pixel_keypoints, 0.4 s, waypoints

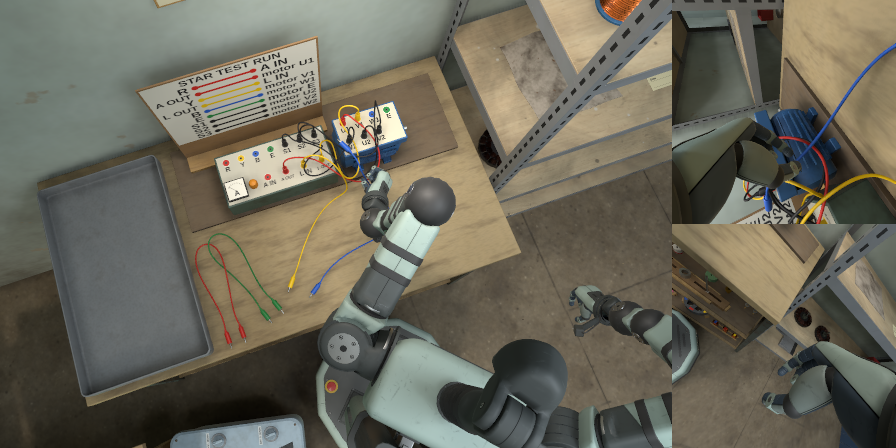R 581 210 1282, 2 55 84, -9 -83 55, 17, tips 12 19 104, 13 60 105, 6 36 62, -8 34 55. L 83 -121 1388, -49 -37 79, -74 65 -16, 2, tips 13 -29 104, 14 -50 105, 5 -37 62, -8 -34 55. Base. Camera 2268, 0 -24 -97

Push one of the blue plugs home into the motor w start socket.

R754594499738636502734619498t500500500m500500500r500500500 L551448512522432511530421512t500502501i499498501m500500500r500500500 B500500500
